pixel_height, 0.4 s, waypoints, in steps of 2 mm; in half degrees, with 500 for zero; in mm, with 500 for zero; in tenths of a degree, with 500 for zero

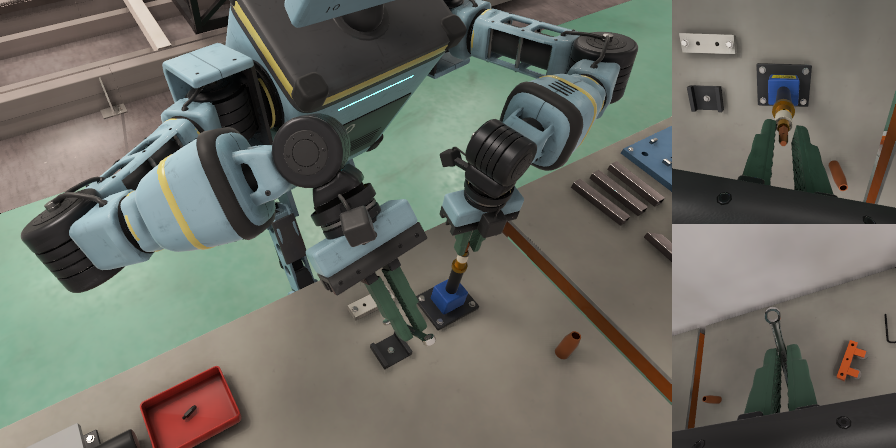R 84 483 260, 49 65 -58, -84 16 -52, 8. L 231 677 513, 0 100 0, 95 0 31, 17. Base. Camera 1691, 1 77 63, 100 -2 0

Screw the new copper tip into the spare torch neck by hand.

R407323604500500500492 L467244507500400500500 B500500500
